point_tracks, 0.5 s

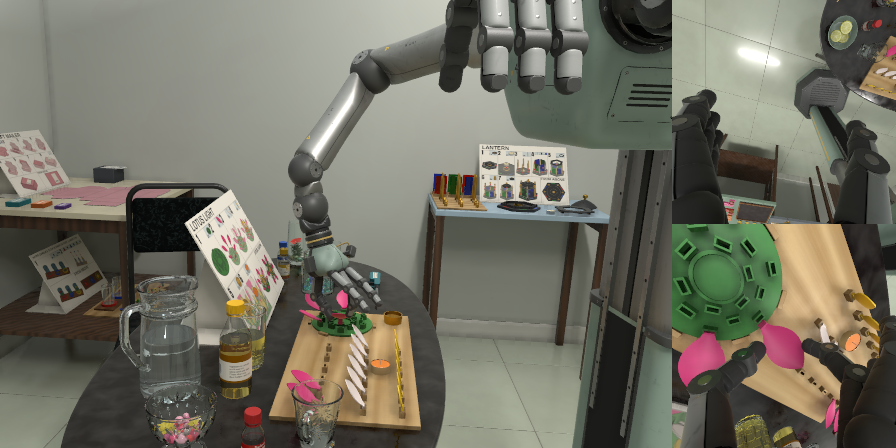R 6 188 1243, 26 97 0, 73 -20 -65, 36, tips 0 -28 145, 23 93 136, 0 26 146, -23 93 136. L 106 -110 413, -3 97 22, -13 -22 97, 126, tips 0 76 145, 23 -74 147, 0 -74 147, -23 -74 147. Base. Camera 530, 3 -97 -22
0: (323.3, 256.7, 1.244)
1: (328.4, 312.0, 1.261)
2: (347.6, 309.4, 1.225)
3: (0.000, -0.028, 0.145)
4: (0.023, 0.093, 0.136)
5: (0.000, 0.026, 0.146)
6: (-0.023, 0.093, 0.136)
10: (499.8, -117.4, 0.386)
11: (450.7, 71.6, 0.483)
12: (531.0, 64.7, 0.342)
13: (0.000, 0.076, 0.145)
14: (0.023, -0.074, 0.147)
15: (0.000, -0.074, 0.147)
16: (-0.023, -0.074, 0.147)
base: (0.000, 0.000, 0.000)

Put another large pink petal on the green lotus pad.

0: (323.7, 260.0, 1.250)
1: (331.5, 314.9, 1.260)
2: (345.4, 312.7, 1.233)
3: (0.000, -0.025, 0.144)
5: (0.000, 0.022, 0.146)
6: (-0.023, 0.094, 0.136)
10: (500.0, -117.5, 0.386)
11: (450.8, 71.4, 0.484)
12: (530.9, 64.4, 0.342)
